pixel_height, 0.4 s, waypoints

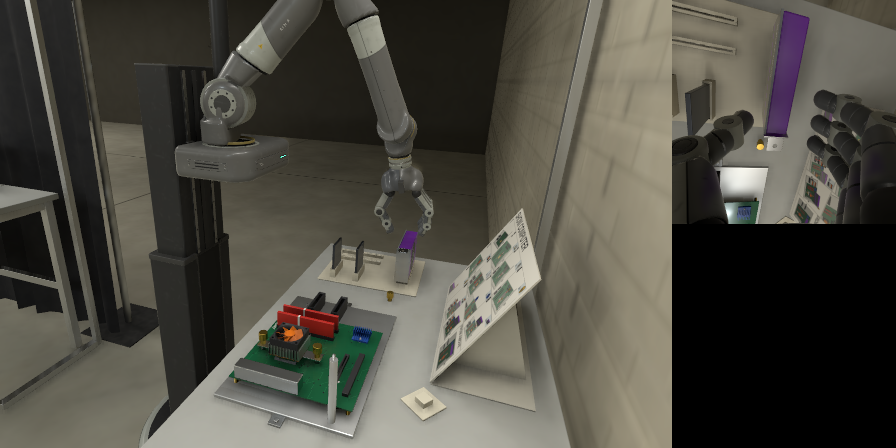R 214 391 1087, 19 98 6, 97 -17 -18, 66, tips 0 -47 176, 30 41 178, 0 42 178, -30 41 178. Base. Camera 566, 1 34 94, 100 -3 0

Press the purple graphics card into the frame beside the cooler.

R408226158508514515498t500502500i500501500m500501500r500501500 B500500500
